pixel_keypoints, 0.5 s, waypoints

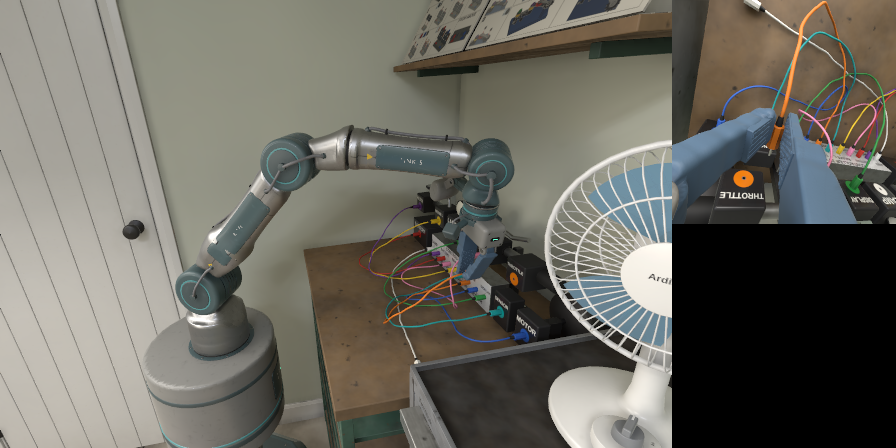R 281 100 785, 3 83 56, -25 -53 81, 11. Base. Camera 568, -7 -93 -35

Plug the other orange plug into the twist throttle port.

R664515512657587513650576506 B500500500
